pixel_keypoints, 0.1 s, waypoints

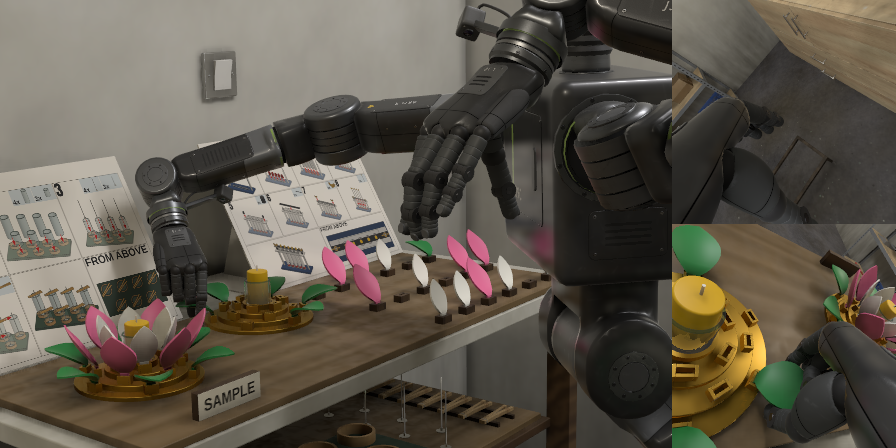R -221 139 1766, 8 98 18, 35 14 -92, 18, tips 15 24 124, 15 70 125, 6 44 64, -10 42 57, -22 41 52. L 114 -9 1016, 2 98 19, 82 -13 55, 96, tips 15 12 123, 21 -106 124, 4 -106 125, -13 -107 122, -28 -104 102. Base. Camera 504, -3 -98 -19

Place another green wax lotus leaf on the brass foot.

R353519500356624504364636495t500487500i500512500m500499506r501498503l500499504 L624285501672472500574495501 B500500500
